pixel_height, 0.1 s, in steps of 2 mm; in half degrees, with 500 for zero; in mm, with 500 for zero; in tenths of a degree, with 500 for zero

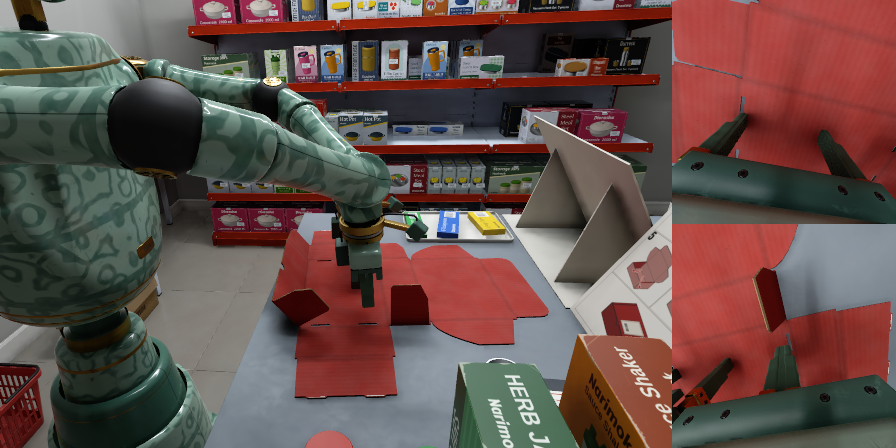R 41 401 574, 6 100 2, 0 3 -100, 0. L 26 436 733, 0 100 0, 0 0 -100, 97. Base. Camera 1301, -1 41 91, 100 3 0

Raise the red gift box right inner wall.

R355313451498500506501 L354271429499501500499 B500500500
